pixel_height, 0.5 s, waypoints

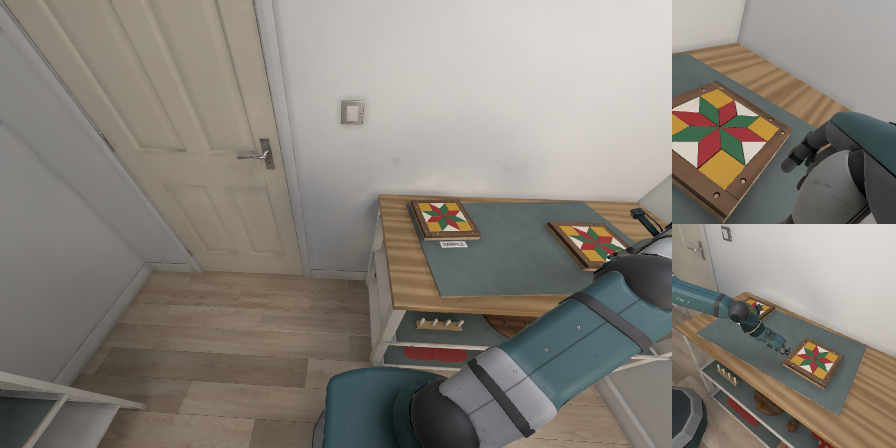R 860 536 402, -2 95 31, 100 0 7, 40, tips 15 9 124, 15 84 125, 6 43 74. Base. Camera 680, 0 71 71, 100 0 0

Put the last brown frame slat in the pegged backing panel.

done
